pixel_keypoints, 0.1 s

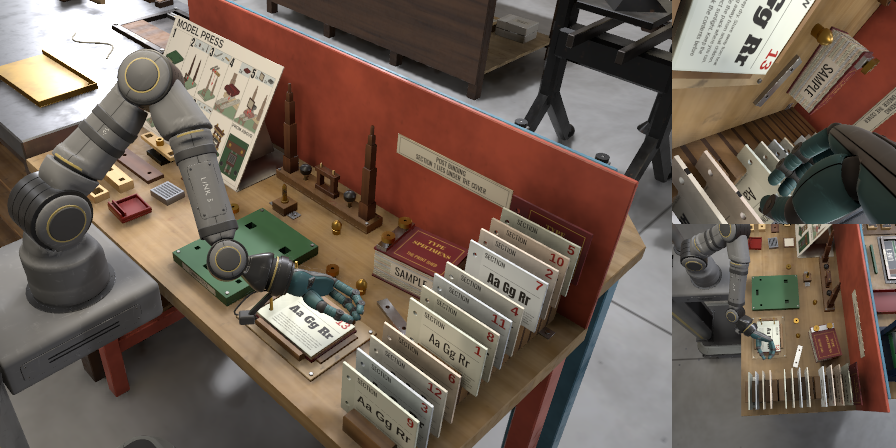R 25 146 1085, 73 56 -38, 59 -25 76, 10, tips 13 28 104, 18 50 105, 3 51 105. Base. Camera 1765, 3 -80 -60

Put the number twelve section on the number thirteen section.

R462595492511668492525651493t500500500i500500500m500500500 B500500500
